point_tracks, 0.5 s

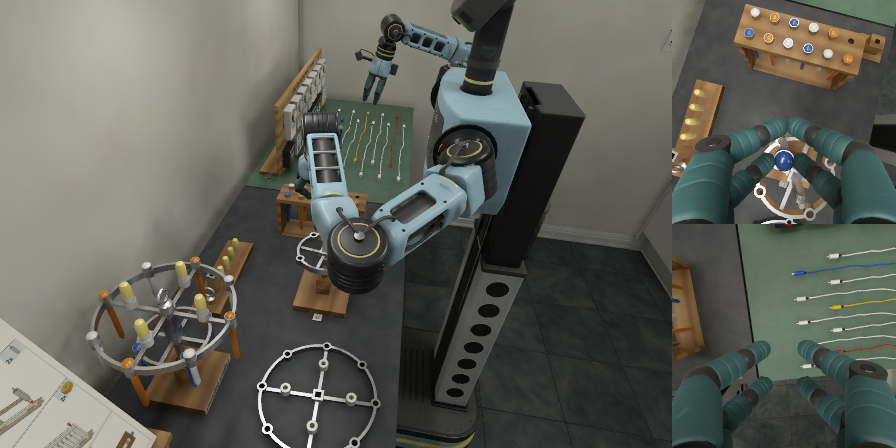R 120 -428 1374, -23 73 64, 26 -58 77, 22, tips 18 -19 131, 19 19 131, -19 19 131, -19 -19 131. L -50 -86 1003, -8 46 89, 99 -2 10, 0, tips 19 10 128, 19 -5 127, -19 -15 130, -19 15 130. Base. Camera 854, 4 -79 -61
0: (381.6, 60.2, 1.297)
1: (369.4, 97.7, 1.358)
2: (371.9, 93.4, 1.390)
3: (0.018, -0.019, 0.131)
4: (0.019, 0.019, 0.131)
5: (-0.019, 0.019, 0.131)
6: (-0.019, -0.019, 0.131)
10: (316.7, 158.6, 0.897)
11: (318.9, 187.7, 1.004)
12: (310.7, 187.8, 1.002)
13: (0.019, 0.010, 0.128)
14: (0.019, -0.005, 0.127)
15: (-0.019, -0.015, 0.130)
16: (-0.019, 0.015, 0.130)
base: (0.000, 0.000, 0.000)

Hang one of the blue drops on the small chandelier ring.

0: (381.7, 60.2, 1.297)
1: (369.5, 97.7, 1.357)
2: (372.0, 93.4, 1.390)
10: (314.7, 172.9, 0.920)
11: (316.9, 199.8, 1.028)
12: (308.9, 200.0, 1.026)
13: (0.019, 0.009, 0.128)
14: (0.019, -0.004, 0.127)
15: (-0.019, -0.004, 0.126)
16: (-0.019, 0.003, 0.126)
